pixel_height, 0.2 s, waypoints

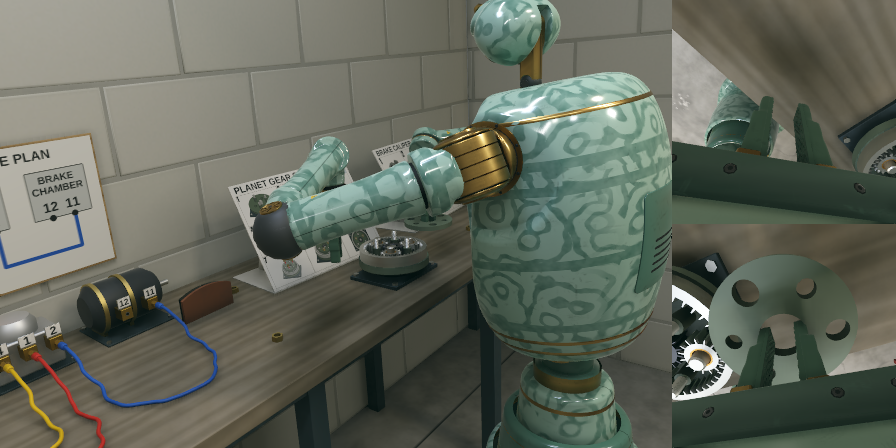R 220 445 1501, 1 100 1, 74 -1 67, 21. L -34 400 1140, 0 100 1, 12 -1 99, 22. Base. Camera 557, -2 28 96, 100 9 0

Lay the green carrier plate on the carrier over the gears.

R415217143499523501515 L336253157500500500500 B500500500
